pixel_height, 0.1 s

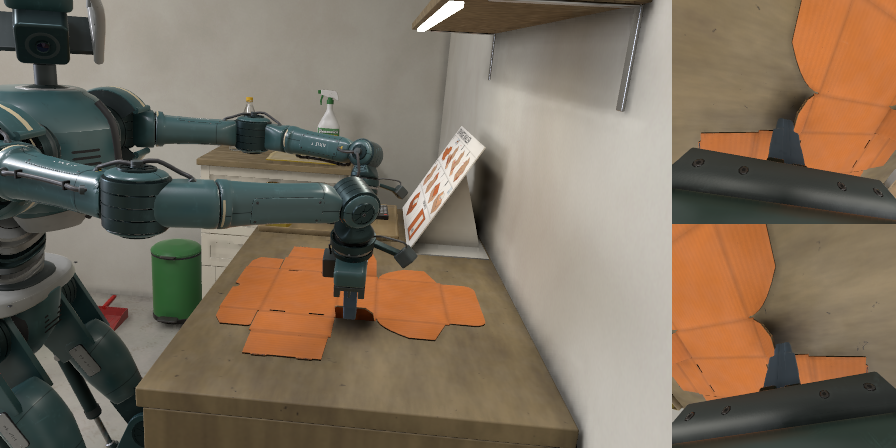R 45 407 892, 3 96 29, -8 30 -95, 0. L 73 407 1210, -2 95 -30, -8 -30 -95, 0. Base. Camera 449, 2 28 96, 100 -5 0

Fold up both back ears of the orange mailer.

R350300049513500499500 L358249049488500501500 B500500500
